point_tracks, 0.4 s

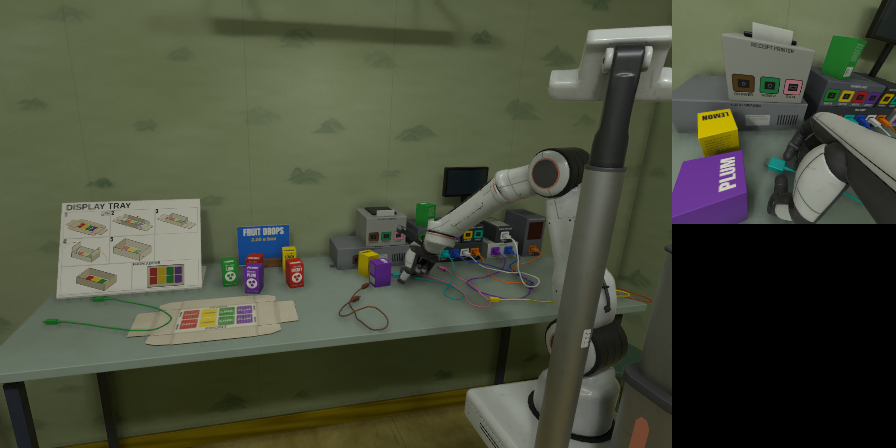R 228 189 1437, -40 82 40, 28 -31 91, 16, tips 25 40 153, 25 92 157, 9 62 105, -14 57 93, -30 55 83. Base. Camera 1391, 1 -96 -27
0: (416.3, 249.7, 1.389)
1: (399.1, 279.0, 1.421)
2: (400.5, 274.7, 1.453)
3: (0.025, 0.040, 0.153)
4: (0.025, 0.092, 0.157)
5: (0.009, 0.062, 0.105)
6: (-0.014, 0.057, 0.093)
7: (-0.030, 0.055, 0.083)
base: (0.000, 0.000, 0.000)

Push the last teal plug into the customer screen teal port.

0: (416.0, 250.9, 1.389)
1: (399.3, 279.2, 1.428)
2: (400.1, 276.7, 1.446)
3: (0.026, 0.057, 0.149)
4: (0.028, 0.074, 0.149)
5: (0.009, 0.061, 0.100)
6: (-0.014, 0.057, 0.090)
7: (-0.029, 0.056, 0.080)
